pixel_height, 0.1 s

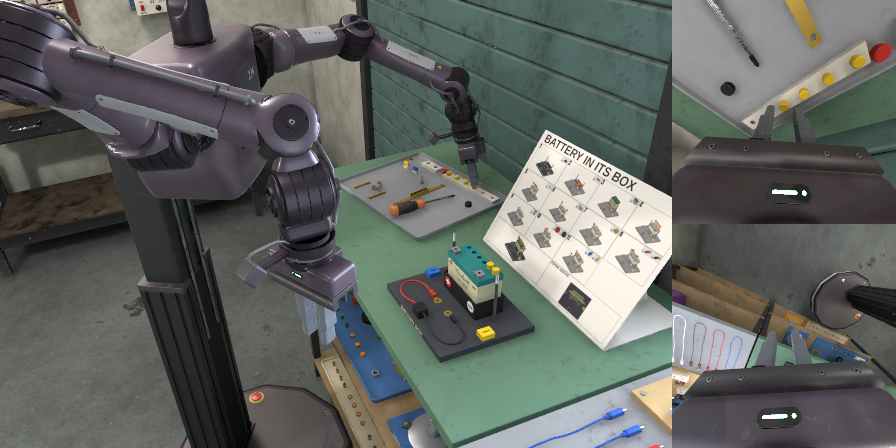R -66 520 578, 0 100 0, -75 -1 66, 21. L 327 769 1439, 20 98 -4, 19 0 98, 27. Base. Camera 814, -4 52 85, 100 8 0

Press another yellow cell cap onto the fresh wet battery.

R318328294500500500500 L473182030500500500500 B500500500
